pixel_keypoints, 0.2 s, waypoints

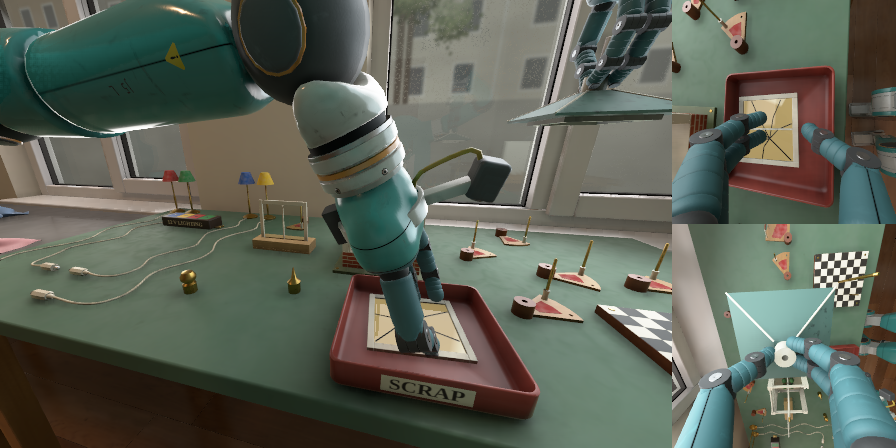R 339 -191 309, 0 95 30, -24 29 -93, 12, tips 0 -17 145, 12 11 146, -12 15 147. L 84 84 228, 44 80 42, -22 54 -81, 38, tips 0 28 145, 12 -27 147, -12 -27 147. Base. Head 7 17. Camera 196, 0 -96 -30

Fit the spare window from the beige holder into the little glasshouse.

R795119499754281483766275518t500519492i500490496m500479490 L534424485585626493581563477t500496500i500505500m500504500 B500500500 E501500
